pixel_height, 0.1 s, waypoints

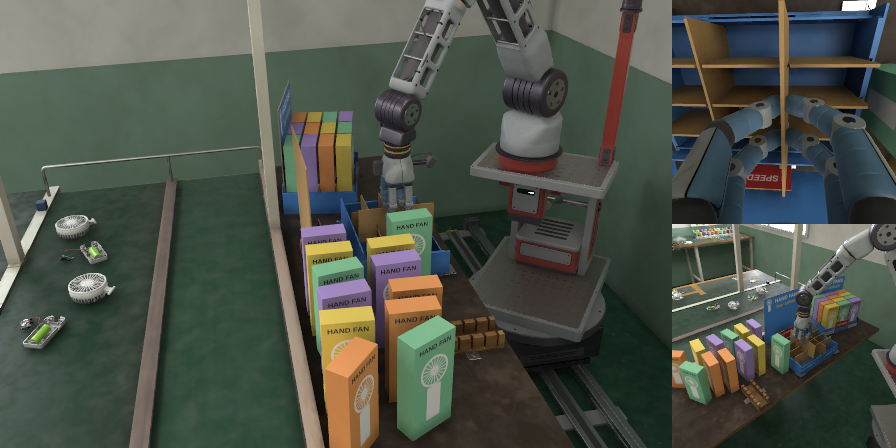R 112 707 1368, -1 100 6, 18 6 -98, 0, tips 18 -6 146, 18 7 146, -18 7 146, -18 -7 146. Base. Camera 834, -2 47 88, 100 4 0

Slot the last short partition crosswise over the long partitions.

R395219104500500500500t500513493i500481490m500482490r500517492 B500500500
